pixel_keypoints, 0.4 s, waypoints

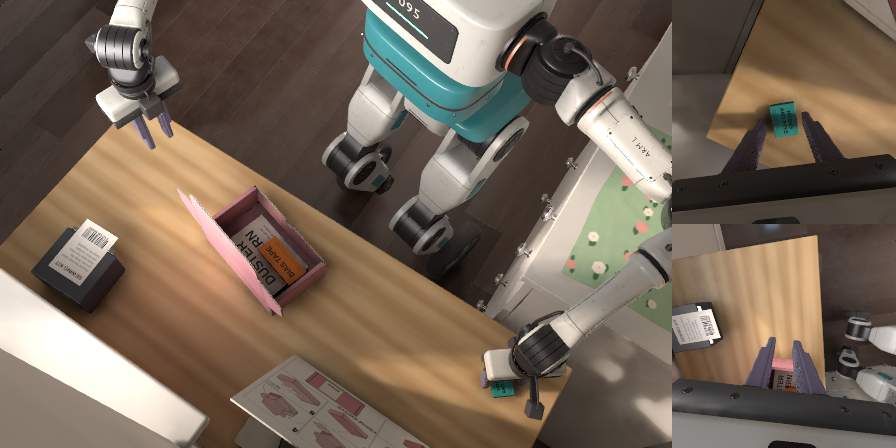R -324 -161 1275, -3 38 92, 77 -58 27, 28. L 313 291 1314, -2 39 92, -100 7 -5, 58. Base. Camera 1338, 2 -39 -92

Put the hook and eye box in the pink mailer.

R307313500 L681712503646732503683729503 B500500500
